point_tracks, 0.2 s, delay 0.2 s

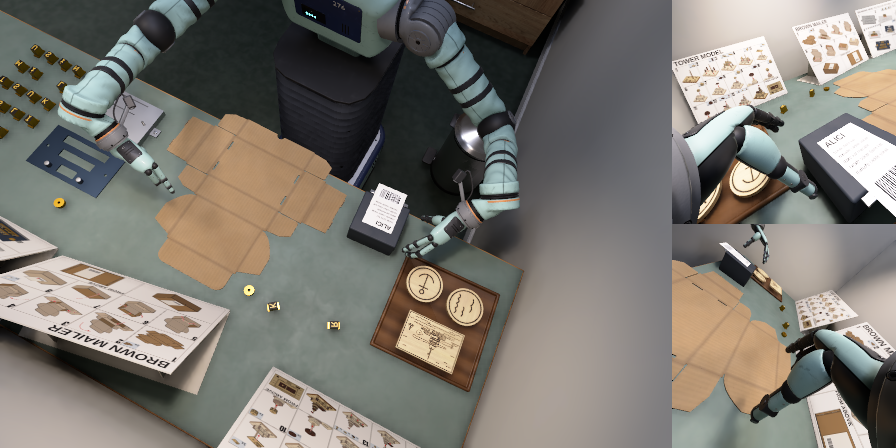R -401 -105 958, 9 41 91, 71 61 -35, 60, tips 13 -11 103, 13 88 104, 5 37 63. L 185 24 980, -57 10 81, 49 -75 44, 81, tips 13 10 103, 18 -89 104, 3 -90 105. Base. Camera 1022, 8 -35 -93
0: (129.8, 146.1, 0.850)
1: (147.9, 166.6, 0.972)
2: (168.0, 187.0, 0.944)
3: (0.013, -0.011, 0.103)
4: (0.013, 0.088, 0.104)
5: (0.005, 0.037, 0.063)
10: (456.7, 228.6, 0.882)
11: (423.6, 217.3, 1.002)
12: (405.9, 250.5, 0.958)
13: (0.013, 0.010, 0.103)
14: (0.018, -0.089, 0.104)
15: (0.003, -0.090, 0.105)
base: (0.000, 0.000, 0.000)

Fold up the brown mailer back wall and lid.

0: (129.6, 146.0, 0.850)
1: (147.9, 166.6, 0.973)
2: (167.9, 186.9, 0.945)
3: (0.013, -0.010, 0.103)
4: (0.013, 0.089, 0.104)
5: (0.005, 0.036, 0.063)
10: (364.0, 242.4, 0.872)
11: (349.5, 227.0, 0.995)
12: (317.9, 251.9, 0.953)
